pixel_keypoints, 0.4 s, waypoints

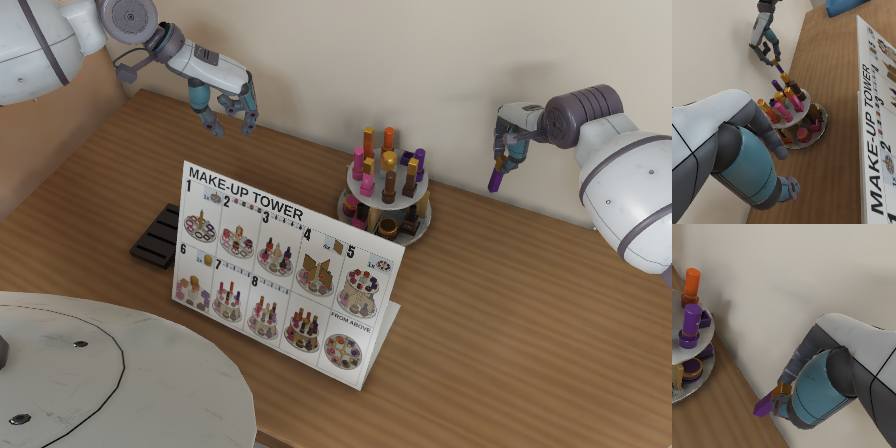R 328 -126 1004, -1 56 83, -11 -82 56, 1, tips 22 42 153, 24 73 155, 9 55 79. L -189 -177 931, 3 60 80, -99 10 -4, 14, tips 21 -34 153, 23 -83 155, 9 -55 93. Base. Camera 923, -1 -60 -80

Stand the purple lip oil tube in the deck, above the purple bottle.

R648298498634373501634364497t502513496i502488496m500500500 L335267500345351500361347502t500500500i500500500m500500500 B500500500
